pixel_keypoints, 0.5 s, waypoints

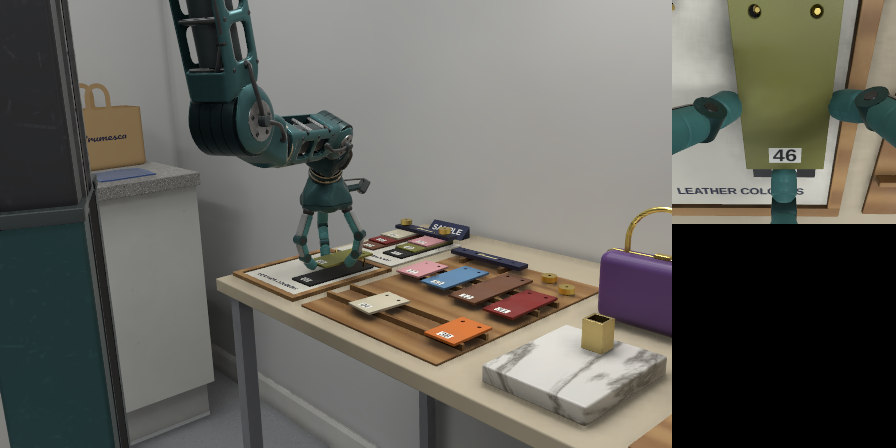R -14 61 1213, 4 97 24, 16 23 -96, 60, tips 0 -38 153, 34 20 152, -32 19 152. Base. Camera 1193, -4 -97 -24

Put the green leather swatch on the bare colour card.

R489454500489543495494558507t500507498i492493498m504499499 B500500500
